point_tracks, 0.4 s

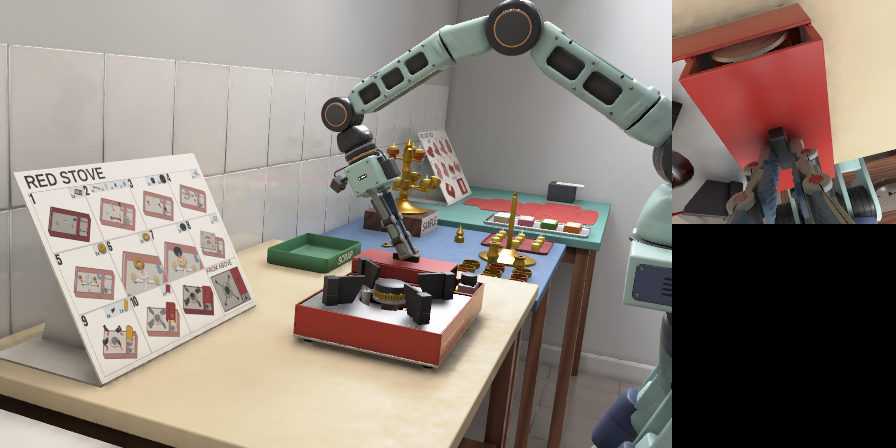R 130 44 1378, 42 91 -2, 37 -15 92, 13. Base. Camera 1236, 8 -98 -19
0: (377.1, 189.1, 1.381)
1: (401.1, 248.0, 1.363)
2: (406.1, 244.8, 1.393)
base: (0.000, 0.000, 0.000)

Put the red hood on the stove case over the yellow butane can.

0: (377.2, 190.4, 1.381)
1: (402.0, 248.6, 1.369)
2: (405.1, 246.6, 1.388)
